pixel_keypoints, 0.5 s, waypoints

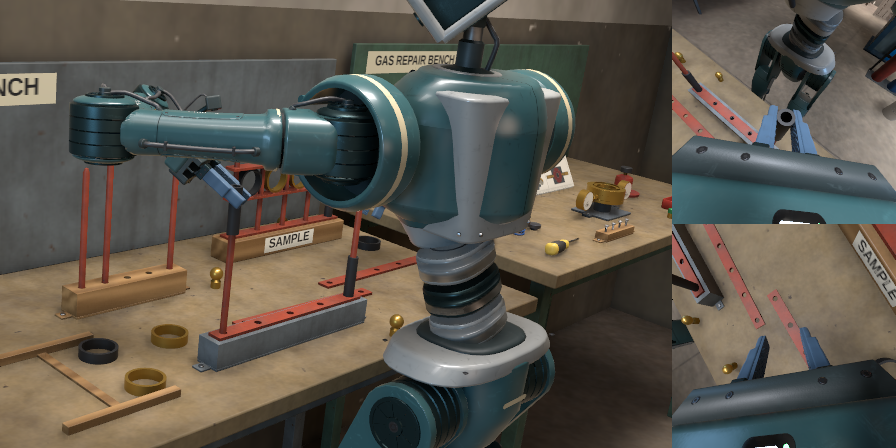R 77 -29 2022, -44 90 -5, -49 -19 85, 44. L -156 -43 1480, 73 69 2, -22 25 -94, 19. Base. Camera 700, 12 -95 -29

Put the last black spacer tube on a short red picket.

R557406500 L343484524393561530398556517 B500500500
